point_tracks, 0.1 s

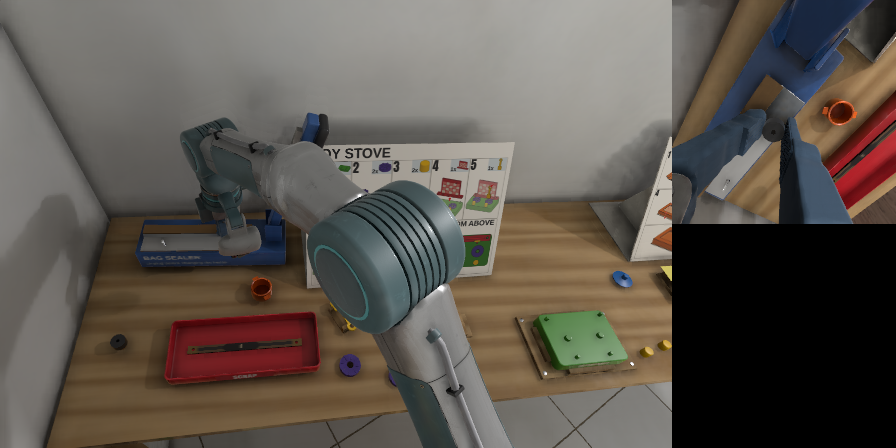R -212 38 805, -10 62 77, 43 73 -53, 24. Base. Camera 752, 9 -62 -78
0: (222.4, 202.0, 0.712)
1: (226.5, 233.5, 0.817)
2: (232.9, 250.1, 0.794)
base: (0.000, 0.000, 0.000)

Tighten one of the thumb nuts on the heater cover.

0: (218.6, 202.3, 0.712)
1: (228.3, 235.2, 0.815)
2: (224.3, 248.9, 0.794)
